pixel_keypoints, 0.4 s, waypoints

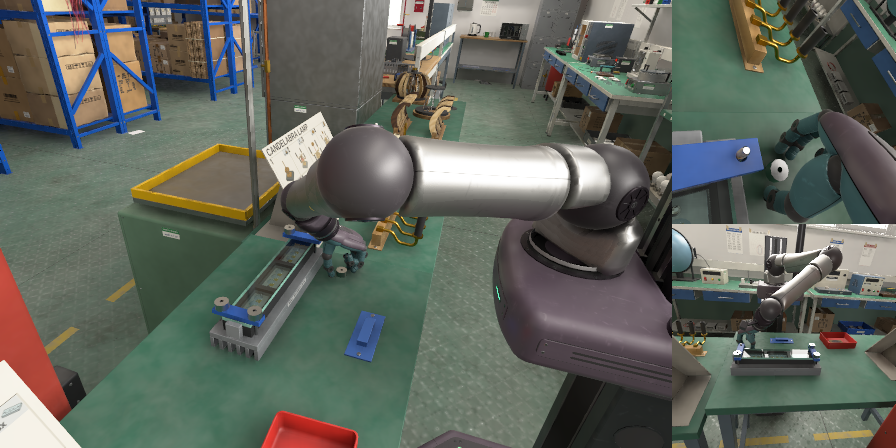R 14 103 917, -4 87 49, 85 -22 47, 38, tips 15 20 124, 24 73 126, 6 74 125, -10 41 66, -21 39 60. Base. Camera 1376, 4 -87 -49

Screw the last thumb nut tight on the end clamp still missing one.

R508498500497570504513561497t499507501i500490500m500491501l501500499 B500500500
